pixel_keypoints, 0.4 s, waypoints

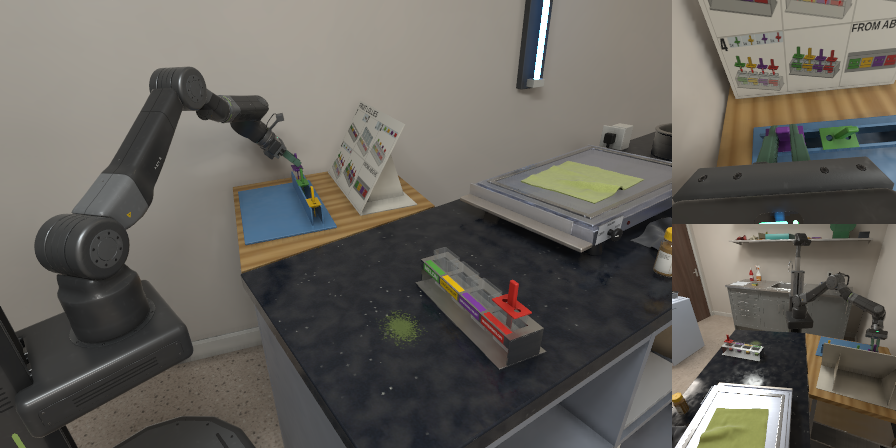R -138 -219 1475, 72 52 45, 24 42 -87, 15. Base. Camera 1366, -8 -89 -45

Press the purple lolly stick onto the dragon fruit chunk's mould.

R432349472459381469460382478 B500500500
